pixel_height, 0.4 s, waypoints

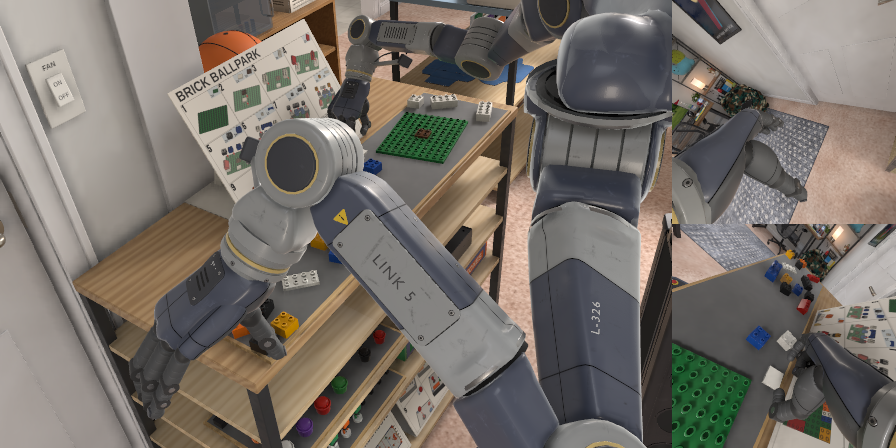R -16 716 1242, 1 100 0, -49 1 -87, 30, tips 16 16 107, 16 78 108, 6 44 74, -10 40 66, -21 39 59. L -154 459 395, 0 100 0, 95 0 31, 96, tips 15 12 123, 21 -106 124, 4 -106 125, -13 -107 122, -28 -104 102. Base. Camera 755, -5 60 80, 100 9 0

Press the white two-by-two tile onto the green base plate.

R356143037500500501499t499499500i500500500m500500499r500500500l500500500 L216366296 B500500500
